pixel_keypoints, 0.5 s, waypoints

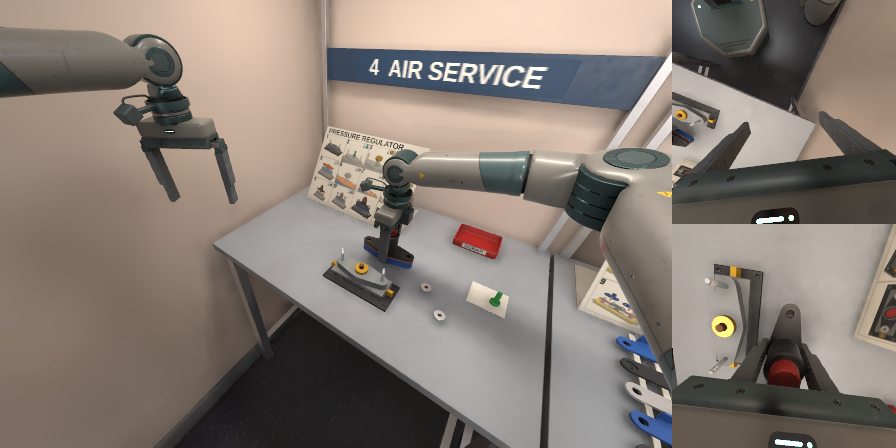R 150 80 717, 0 80 60, 59 -48 65, 58. L -304 -64 566, 0 80 60, -100 -4 6, 128. Base. Camera 1403, 0 -80 -60

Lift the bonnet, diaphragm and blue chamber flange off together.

R559501548548558551558538539 L347379497335455498398458498 B500500500
